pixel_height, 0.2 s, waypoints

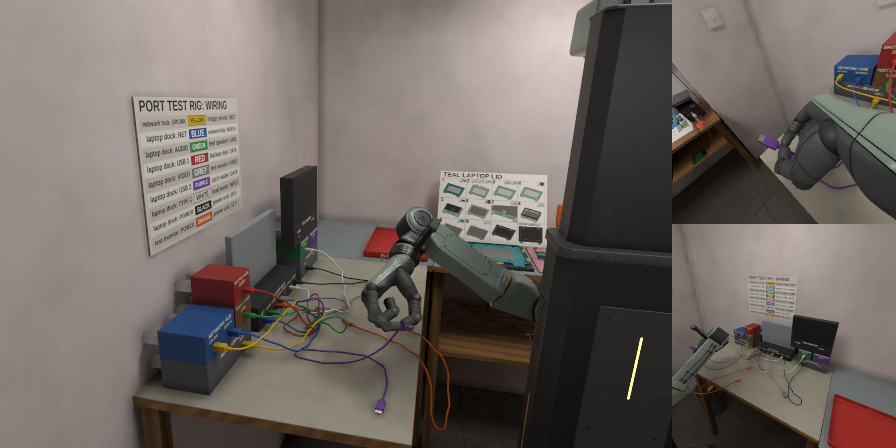R 127 413 733, 27 65 -71, -95 8 -29, 0, tips 22 46 129, 25 64 131, 8 54 76, -13 51 67. Base. Camera 545, 0 27 96, 100 -1 0

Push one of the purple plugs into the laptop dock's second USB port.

R385323124506527501500t502509496i502491495m500500500r500499500 B500500500
